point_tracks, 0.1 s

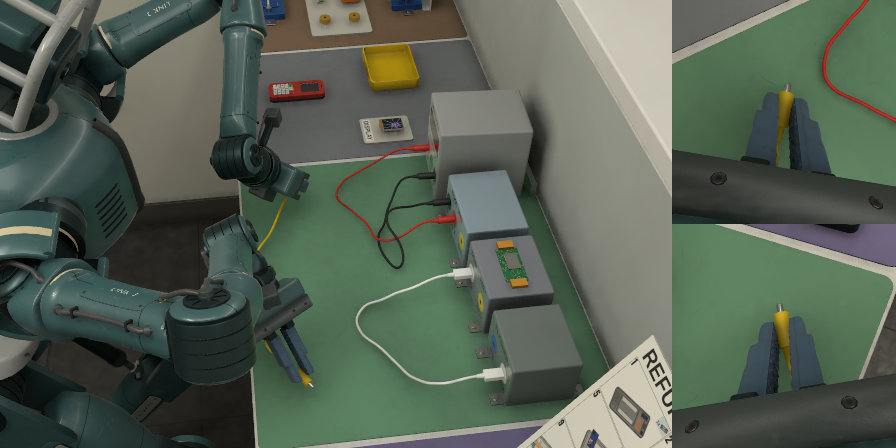R -52 207 1215, 45 88 17, -76 47 -46, 10. L -67 -70 1484, 40 14 91, 82 40 -42, 11. Base. Camera 1849, -1 -71 -71
0: (259.3, 295.8, 1.195)
1: (306.7, 363.3, 1.222)
2: (290.0, 375.1, 1.208)
10: (263.4, 168.5, 1.375)
11: (303.3, 185.6, 1.477)
12: (289.3, 178.9, 1.490)
base: (0.000, 0.000, 0.000)

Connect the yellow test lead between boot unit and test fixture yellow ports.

0: (277.4, 286.6, 1.194)
1: (327.7, 349.8, 1.227)
2: (318.7, 358.8, 1.216)
10: (278.1, 169.2, 1.355)
11: (319.8, 188.9, 1.454)
12: (311.4, 183.5, 1.464)
